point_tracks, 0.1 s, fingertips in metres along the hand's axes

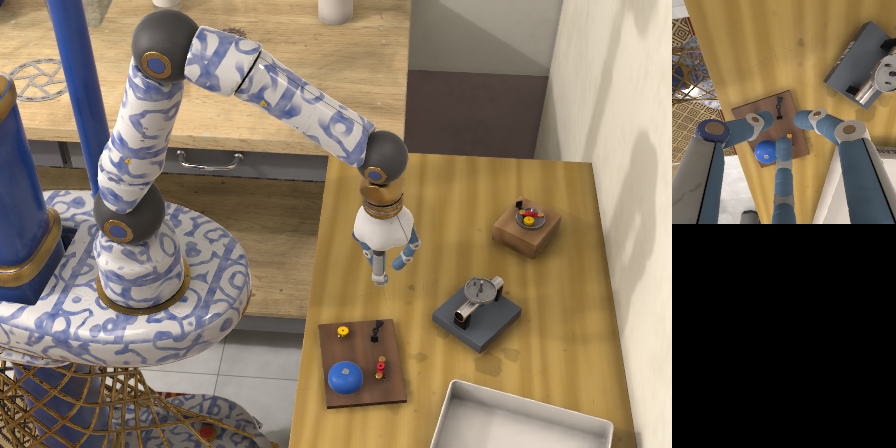R 78 67 1516, 6 64 77, 74 49 -46, 25, tips 0 -21 147, 17 10 147, -17 10 147. Base. Camera 2143, 0 -71 -71
0: (382.5, 216.8, 1.423)
1: (373.5, 258.0, 1.526)
2: (394.7, 272.4, 1.505)
3 thumb: (0.000, -0.021, 0.147)
4 index: (0.017, 0.010, 0.147)
5 middle: (-0.017, 0.010, 0.147)
base: (0.000, 0.000, 0.000)

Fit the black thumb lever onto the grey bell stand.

0: (383.7, 219.5, 1.412)
1: (369.9, 266.4, 1.508)
2: (392.9, 279.6, 1.488)
4 index: (0.018, 0.010, 0.147)
5 middle: (-0.018, 0.010, 0.147)
